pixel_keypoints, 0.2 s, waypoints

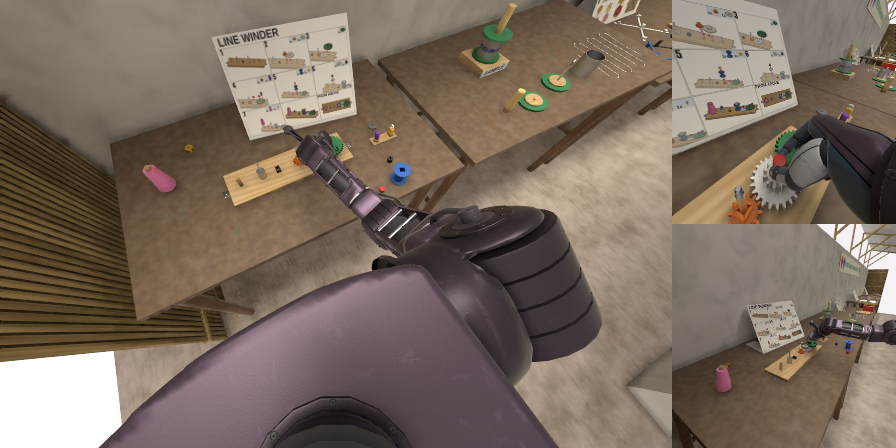R -77 -257 768, -41 0 91, 66 -69 30, 5, tips 13 27 104, 13 52 105, 6 38 53, -9 35 47, -18 35 43. Base. Head -30 66. Camera 669, 0 -41 -91

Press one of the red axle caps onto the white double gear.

R490364509474386509477381505t502514496i502486495m500500500r500500500l500500500 B500500500
